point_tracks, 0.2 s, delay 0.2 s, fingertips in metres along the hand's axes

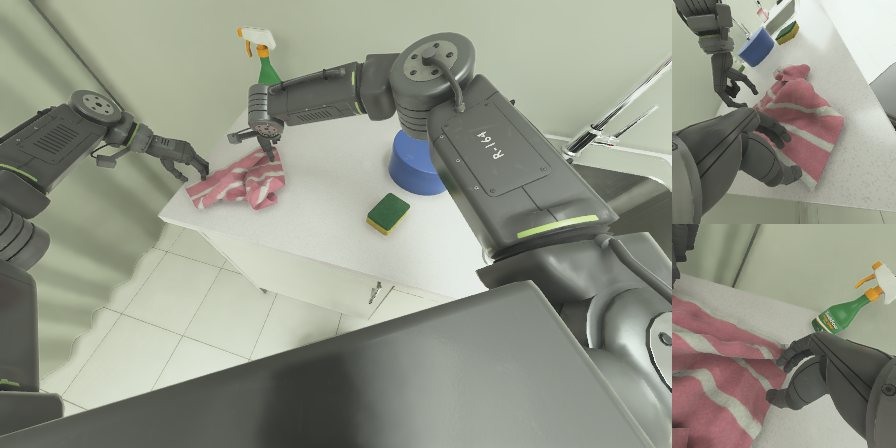R -183 -195 628, 0 52 85, -40 -78 48, 32, tips 13 17 105, 20 62 105, 5 61 105, -8 34 55, -18 33 50. L -370 -122 594, 0 51 86, -98 18 -11, 33, tips 13 -17 104, 20 -62 105, 5 -62 105, -8 -34 55, -18 -32 50. Camera 1392, 0 -52 -86
0: (255.6, 110.7, 0.526)
1: (270.9, 157.9, 0.616)
2: (265.9, 146.0, 0.641)
3 thumb: (0.013, 0.017, 0.105)
4 index: (0.020, 0.062, 0.105)
5 middle: (0.005, 0.061, 0.105)
6 ring: (-0.008, 0.034, 0.055)
7 little: (-0.018, 0.033, 0.050)
10: (162.9, 137.2, 0.492)
11: (181.9, 177.4, 0.592)
12: (203.1, 174.3, 0.597)
13 thumb: (0.013, -0.017, 0.104)
14 index: (0.020, -0.062, 0.105)
15 middle: (0.005, -0.062, 0.105)
16 ring: (-0.008, -0.034, 0.055)
17 little: (-0.018, -0.032, 0.050)

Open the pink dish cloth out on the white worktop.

0: (255.9, 111.1, 0.526)
1: (271.1, 158.2, 0.616)
2: (266.1, 146.2, 0.641)
4 index: (0.021, 0.062, 0.106)
7 little: (-0.017, 0.032, 0.050)
10: (163.9, 138.1, 0.493)
11: (182.5, 178.1, 0.593)
12: (203.6, 175.0, 0.599)
13 thumb: (0.013, -0.016, 0.104)
15 middle: (0.005, -0.062, 0.106)
